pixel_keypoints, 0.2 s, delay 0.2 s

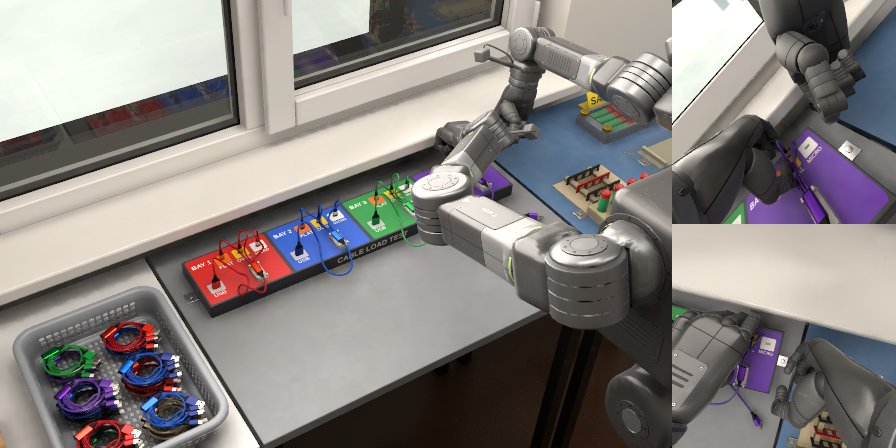R 350 -150 1805, -3 99 -17, -21 16 96, 9, tips 18 30 106, 17 64 108, 6 43 74, -10 40 66, -21 39 59. L 255 -131 1834, -10 61 79, 23 78 -58, 6, tips 18 -32 107, 18 -61 108, 7 -44 74, -10 -40 67, -21 -39 60. Base. Camera 1160, 0 -75 -67

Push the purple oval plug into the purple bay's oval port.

R667307500669389502665393499t500500500i500500499m500500500r500500500l500500500 L638345502622409503620398501t499499500i500501500m500500500r500500500l500500500 B500500500
